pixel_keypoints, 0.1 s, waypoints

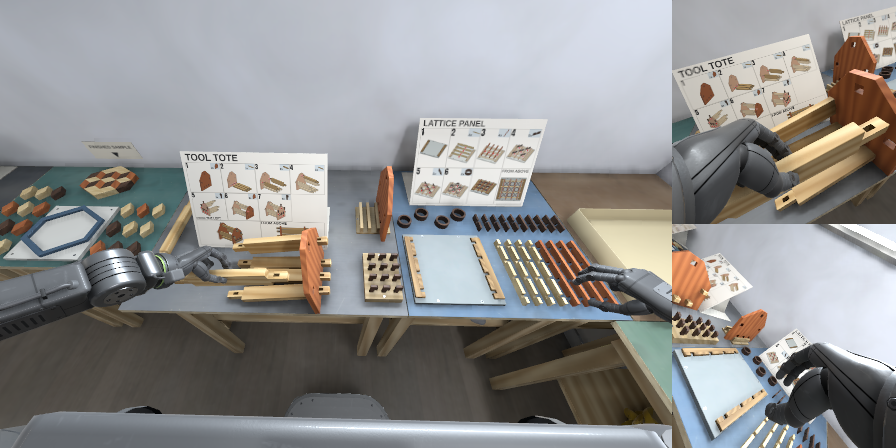R 485 129 467, -17 27 95, -37 -91 20, 31, tips 13 17 104, 20 61 106, 5 61 105, -8 34 55, -18 32 50. L -255 114 557, 46 61 65, -3 74 -67, 13, tips 12 -26 104, 19 -51 105, 7 -52 106, -8 -34 50, -17 -32 46. Base. Camera 670, 0 -63 -78

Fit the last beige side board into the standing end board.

R843597500757618500742580500t500499500m501500500r500500500l500500500 L362558562402598565404588548t503474489i498513495m497513494r500500500l500499500 B499501500
